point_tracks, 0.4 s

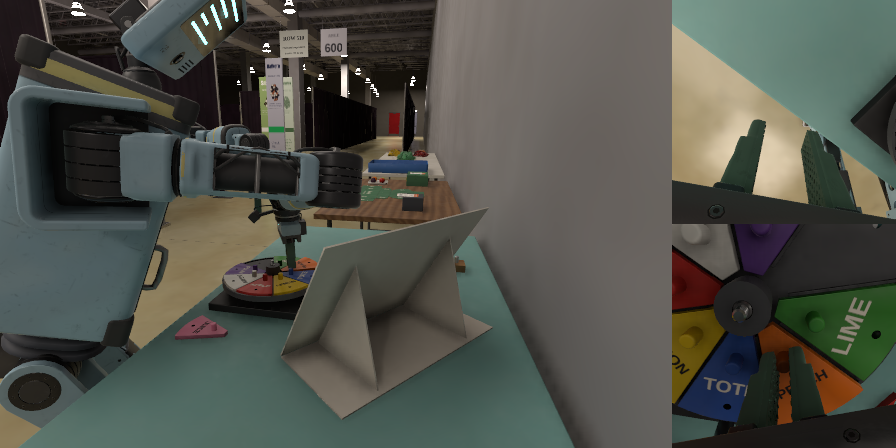R -119 102 964, 4 95 30, -26 -28 92, 10. L -252 -44 1173, 0 97 26, 22 25 -94, 32. Base. Camera 433, 0 -96 -27
0: (286.7, 218.2, 0.929)
1: (291.2, 263.4, 0.950)
2: (289.5, 259.2, 0.978)
10: (255.2, 172.3, 1.142)
11: (257.5, 211.1, 1.149)
12: (257.3, 207.7, 1.197)
base: (0.000, 0.000, 0.000)

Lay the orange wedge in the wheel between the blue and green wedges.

0: (286.8, 218.8, 0.929)
1: (289.9, 263.5, 0.954)
2: (288.8, 260.8, 0.972)
10: (255.2, 172.3, 1.142)
11: (257.4, 211.1, 1.148)
12: (257.2, 207.7, 1.197)
